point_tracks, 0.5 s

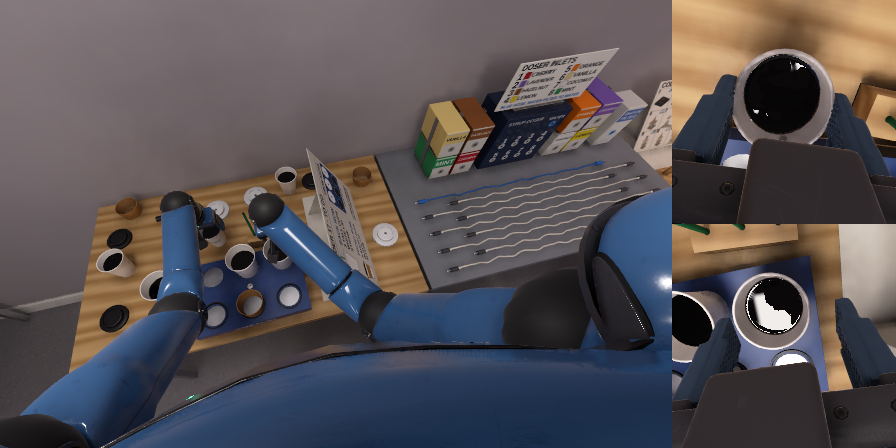R -162 23 830, -8 23 97, 97 -22 13, 76. L -413 14 952, -6 27 96, 97 -21 12, 70. Base. Head -14 60. Camera 954, 0 -50 -87
0: (272.4, 221.2, 0.714)
1: (261.2, 234.7, 0.824)
2: (294.6, 227.3, 0.836)
10: (193.5, 216.6, 0.837)
11: (222.5, 224.4, 0.957)
12: (194.2, 230.2, 0.946)
base: (0.000, 0.000, 0.000)
head: (-0.248, 1.050)

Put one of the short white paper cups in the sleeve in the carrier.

0: (299.6, 192.2, 0.653)
1: (284.0, 211.4, 0.764)
2: (319.6, 203.8, 0.776)
10: (181.8, 241.3, 0.744)
11: (215.3, 246.6, 0.865)
12: (184.3, 253.2, 0.854)
